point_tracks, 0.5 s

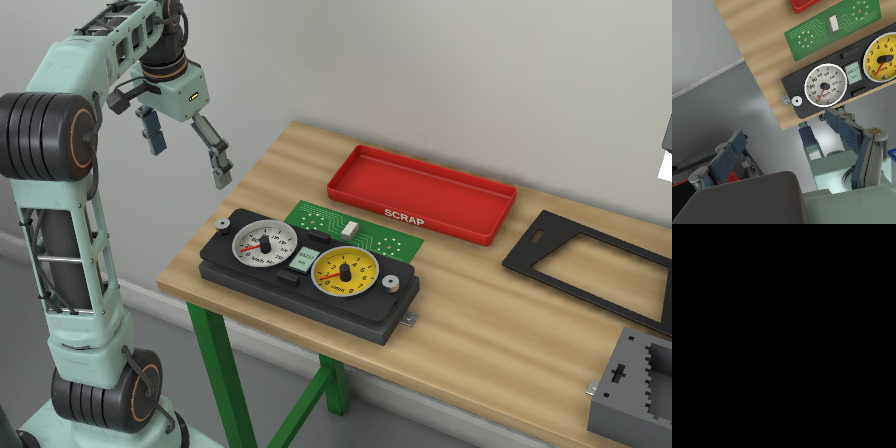R -222 -90 1547, 9 70 70, 77 39 -50, 129. Base. Camera 1163, -9 -70 -70
0: (173.6, 102.4, 1.463)
1: (156.1, 146.9, 1.584)
2: (224.6, 182.5, 1.510)
base: (0.000, 0.000, 0.000)

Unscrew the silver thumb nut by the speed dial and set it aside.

0: (196.3, 129.0, 1.483)
1: (200.4, 177.6, 1.588)
2: (221.4, 200.7, 1.546)
